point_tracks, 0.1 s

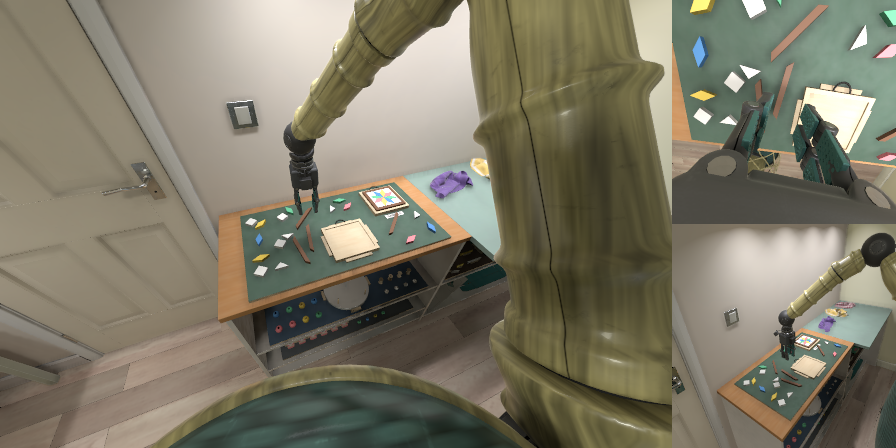R -97 -63 759, 0 73 68, 97 -15 17, 38. Base. Camera 642, 0 -73 -68
0: (302.9, 173.1, 0.677)
1: (297.7, 205.7, 0.754)
2: (314.8, 203.3, 0.764)
base: (0.000, 0.000, 0.000)

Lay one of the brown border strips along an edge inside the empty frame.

0: (303.0, 176.4, 0.684)
1: (297.9, 208.3, 0.761)
2: (314.8, 205.9, 0.771)
